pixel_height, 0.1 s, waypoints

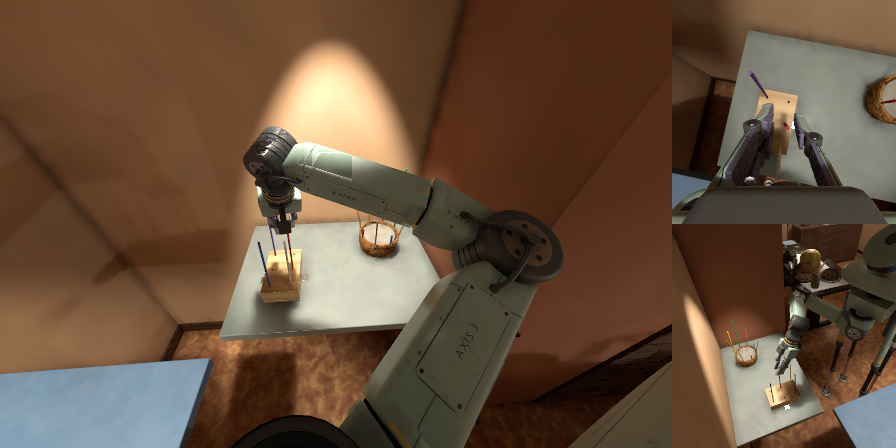R -133 356 456, -13 89 44, 96 1 26, 26. Base. Head -24 38. Camera 577, 0 62 79, 100 0 0

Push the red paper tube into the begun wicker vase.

R285228202500500500500 B500500500 E502499
